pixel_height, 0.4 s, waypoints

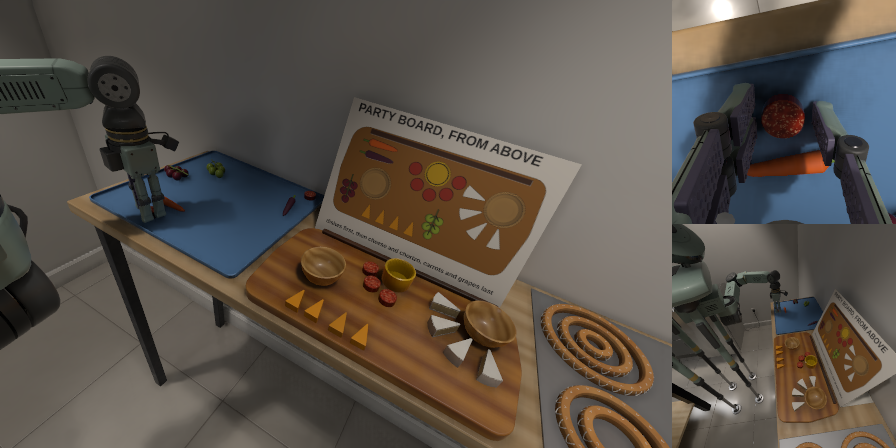R -343 406 538, 0 100 0, -79 0 62, 41. Base. Camera 435, 10 58 81, 99 -16 0

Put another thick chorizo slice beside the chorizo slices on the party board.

R146207023
